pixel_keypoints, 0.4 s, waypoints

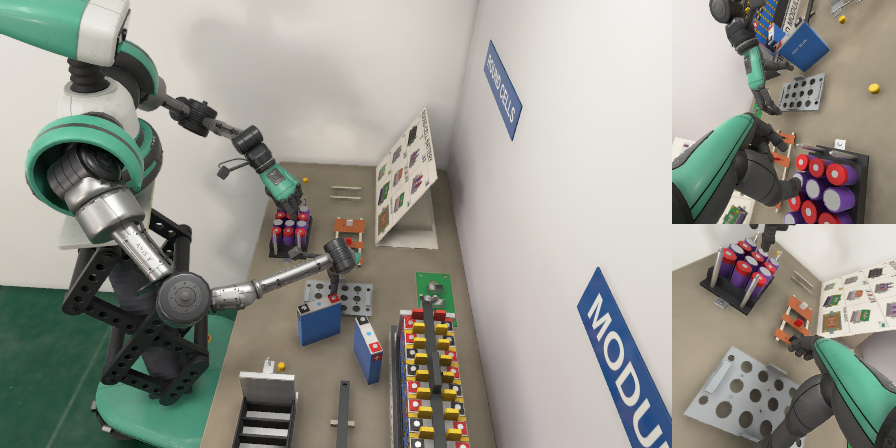R 2 145 1247, -2 75 66, 13 -65 75, 96, tips 15 -22 118, 21 115 118, 4 117 119, -12 117 115, -28 114 95. L -132 -31 1330, 18 63 75, -66 -49 57, 24, tips 15 -19 125, 15 -74 126, 7 -44 74, -10 -40 66, -21 -39 59. Base. Camera 1785, 1 -76 -65

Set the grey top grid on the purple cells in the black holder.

R501541500499617499503567500t500500499i500501500m500500500r500500500l500500500 L439435500447477498455485502t500500500i500500500m500500500r500499500l501500500 B500500500
